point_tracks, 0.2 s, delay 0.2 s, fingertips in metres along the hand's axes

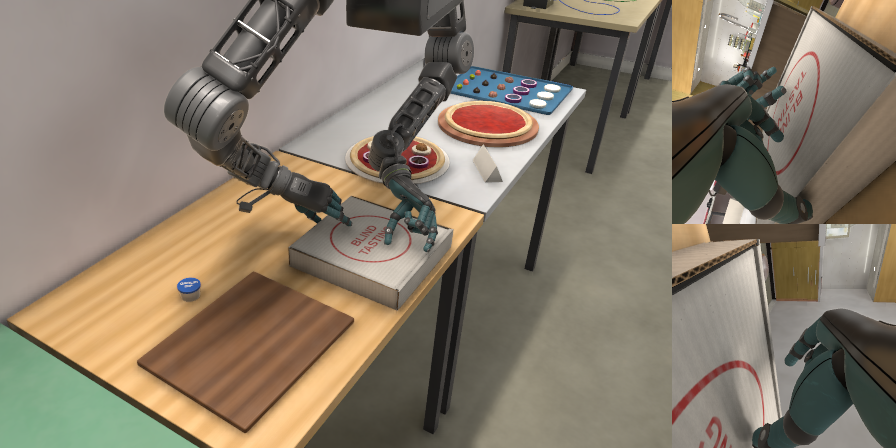R 150 38 1280, -30 91 -28, 89 16 -44, 49, tips 17 3 124, 15 90 125, 6 43 74, -10 40 66. L -10 -9 1367, 47 47 74, -81 -9 58, 45, tips 16 -7 125, 15 -91 126, 6 -44 75, -10 -40 66. Base. Camera 811, 0 -83 -55
0: (422.0, 189.8, 1.313)
1: (391.6, 238.4, 1.295)
2: (422.4, 244.1, 1.265)
3 thumb: (0.017, 0.003, 0.124)
4 index: (0.015, 0.090, 0.125)
5 middle: (0.006, 0.043, 0.074)
6 ring: (-0.010, 0.040, 0.066)
10: (302.8, 191.7, 1.278)
11: (318.8, 217.9, 1.386)
12: (342.4, 220.4, 1.348)
13 thumb: (0.016, -0.007, 0.125)
14 index: (0.015, -0.091, 0.126)
15 middle: (0.006, -0.044, 0.075)
16 ring: (-0.010, -0.040, 0.066)
base: (0.000, 0.000, 0.000)

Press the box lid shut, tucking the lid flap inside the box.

0: (430.3, 157.5, 1.289)
1: (398.6, 206.3, 1.272)
2: (430.5, 212.0, 1.243)
3 thumb: (0.016, 0.003, 0.124)
5 middle: (0.005, 0.043, 0.075)
10: (297.2, 159.8, 1.244)
11: (313.2, 189.1, 1.353)
12: (338.8, 191.0, 1.314)
13 thumb: (0.015, -0.003, 0.125)
